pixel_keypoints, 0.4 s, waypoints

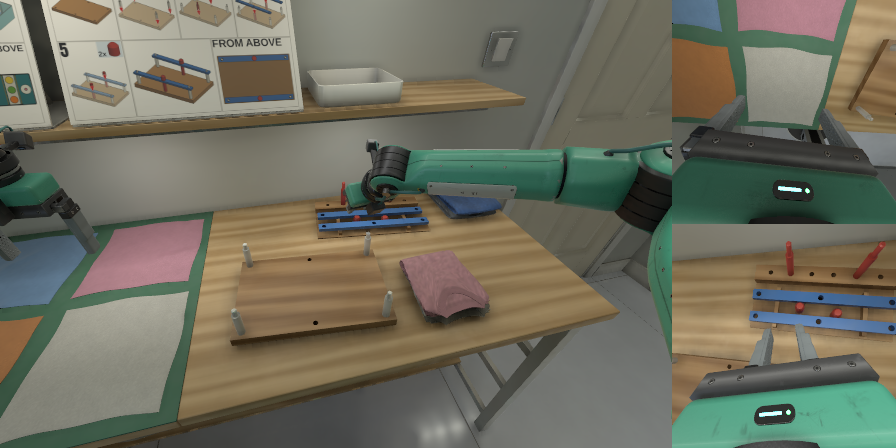R 56 -44 724, -23 26 94, 93 -22 29, 34. L -455 38 456, 0 79 62, 99 -8 10, 110. Base. Head -7 38. Camera 532, 0 -79 -61

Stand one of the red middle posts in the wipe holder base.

R512437706499460689516459674 L161436499
